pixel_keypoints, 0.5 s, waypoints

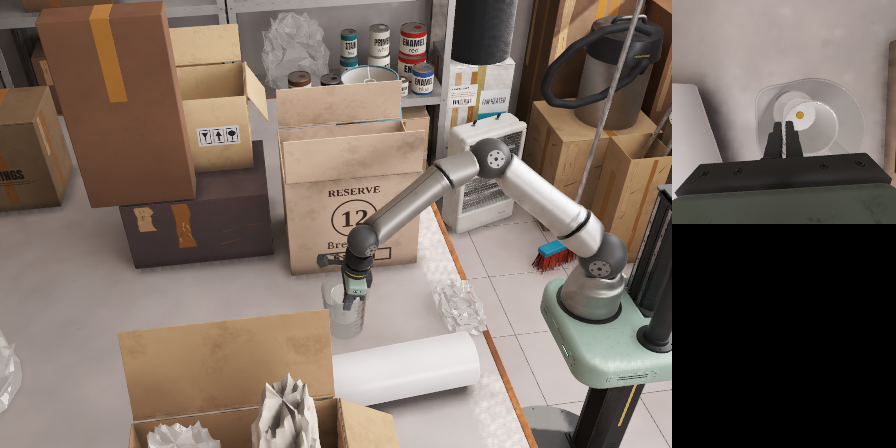R 29 207 1761, -16 75 64, -10 -66 74, 4. Base. Camera 1372, -2 -78 -62

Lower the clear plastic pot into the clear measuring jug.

R517584512510638510508624513 B500500500
